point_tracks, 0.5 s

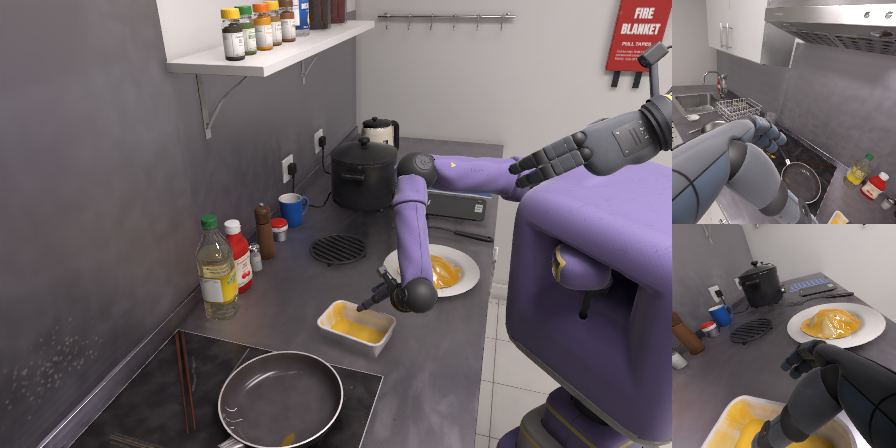R 83 181 1163, -71 43 56, 49 -27 83, 76, tips 17 -6 105, 26 86 107, 7 86 107. L 272 -81 627, -46 26 85, 77 -35 53, 83, tips 17 11 104, 26 -92 107, 7 -92 107. Camera 784, -2 -88 -47
0: (409.5, 280.2, 1.096)
1: (360.8, 306.8, 1.123)
2: (378.1, 290.8, 1.203)
3: (0.017, -0.006, 0.105)
4: (0.026, 0.086, 0.107)
5: (0.007, 0.086, 0.107)
10: (637.0, 120.1, 0.525)
11: (565.9, 150.0, 0.654)
12: (522.6, 172.5, 0.600)
13: (0.017, 0.011, 0.104)
14: (0.026, -0.092, 0.107)
15: (0.007, -0.092, 0.107)

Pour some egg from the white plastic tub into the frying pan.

0: (399.0, 293.9, 1.122)
1: (353.4, 317.7, 1.157)
2: (367.9, 304.4, 1.222)
3: (0.017, 0.004, 0.106)
4: (0.026, 0.076, 0.107)
5: (0.007, 0.076, 0.107)
10: (636.6, 120.1, 0.525)
11: (565.6, 150.0, 0.654)
12: (522.3, 172.5, 0.600)
